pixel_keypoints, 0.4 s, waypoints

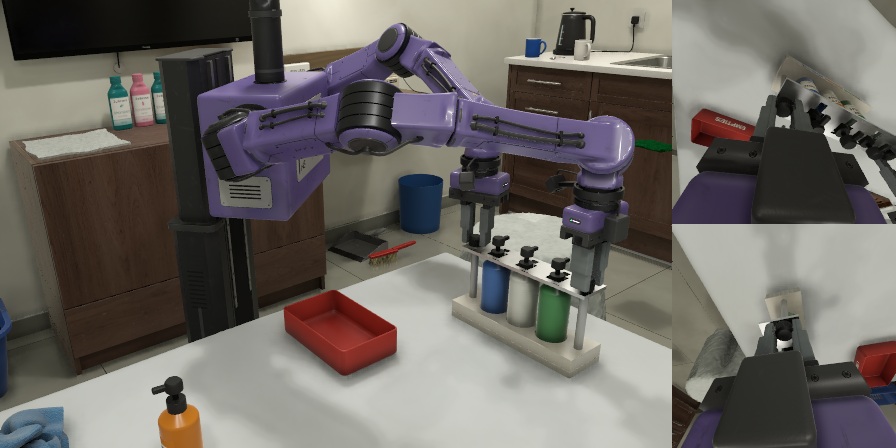R 391 85 952, 3 93 36, -83 23 -51, 25. L 259 23 1129, 3 94 35, 80 19 -57, 24. Base. Camera 594, -3 -93 -36

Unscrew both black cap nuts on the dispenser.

R757475502763578498732587507 L642426500650526491626513509 B500500500
